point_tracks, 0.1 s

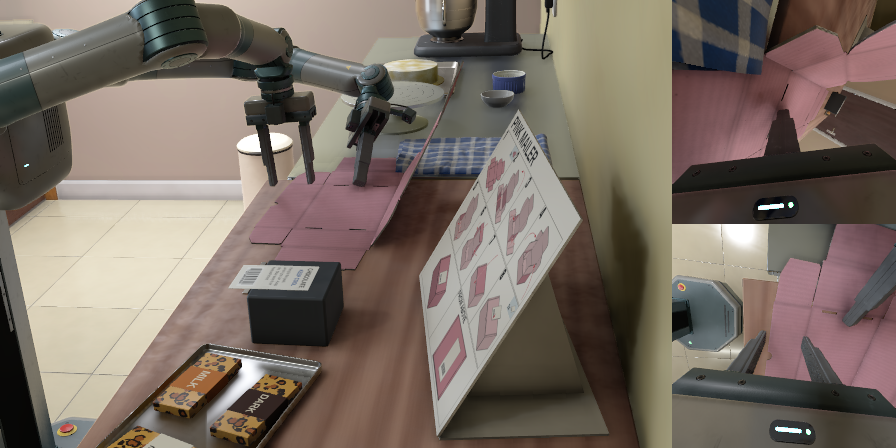R -88 -91 1767, 14 92 36, 97 -5 -25, 66. L 48 -90 1796, -14 82 -55, 33 -49 -81, 0. Base. Camera 619, -6 -92 -38
0: (281.0, 118.3, 1.723)
1: (270.0, 178.1, 1.778)
2: (311.6, 175.5, 1.756)
10: (366.3, 132.3, 1.862)
11: (360.7, 175.4, 1.788)
12: (357.2, 180.6, 1.804)
base: (0.000, 0.000, 0.000)

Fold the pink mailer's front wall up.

0: (283.1, 130.0, 1.735)
1: (272.2, 189.1, 1.790)
2: (313.4, 186.8, 1.767)
10: (366.8, 139.8, 1.867)
11: (361.3, 184.6, 1.796)
12: (357.7, 189.4, 1.813)
